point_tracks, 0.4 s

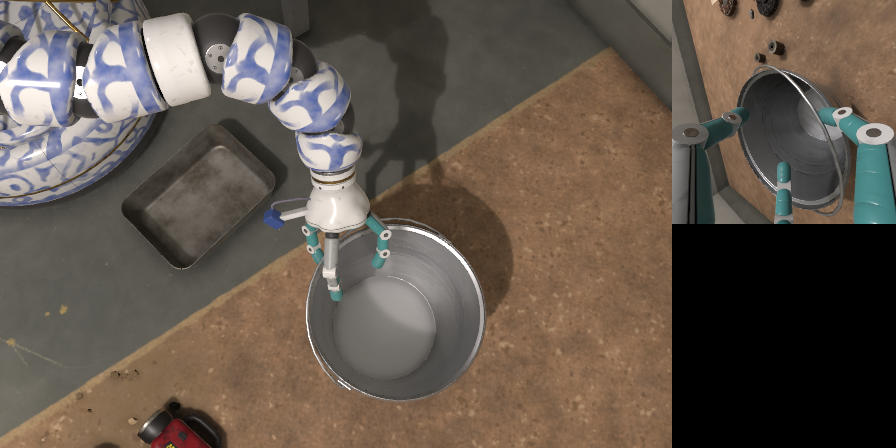R 13 66 847, 10 83 55, 23 -56 80, 86, tips 0 -51 147, 44 25 147, -44 25 147. Camera 1147, 0 -28 -96
0: (335.4, 199.0, 0.781)
1: (335.4, 290.9, 0.805)
2: (350.7, 246.5, 0.889)
3: (0.000, -0.051, 0.147)
4: (0.044, 0.025, 0.147)
5: (-0.044, 0.025, 0.147)

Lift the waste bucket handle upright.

0: (344.8, 194.5, 0.766)
1: (342.3, 286.5, 0.798)
2: (363.1, 240.6, 0.876)
4: (0.043, 0.025, 0.147)
5: (-0.044, 0.026, 0.147)
